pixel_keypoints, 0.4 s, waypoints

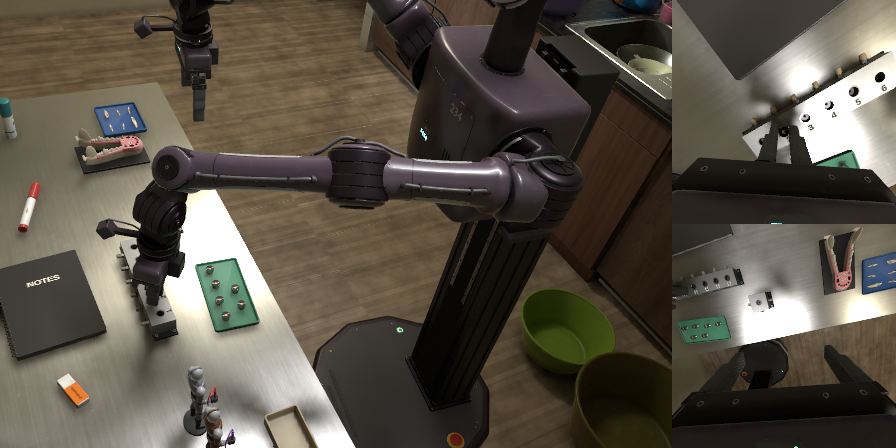R -277 -245 1285, -15 72 68, -33 -68 65, 110. L -327 127 1205, -22 71 67, 15 -65 74, 15. Camera 1002, 15 -72 -68

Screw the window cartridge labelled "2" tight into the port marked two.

R357226500363338500351283500 L322535501326601494314605507
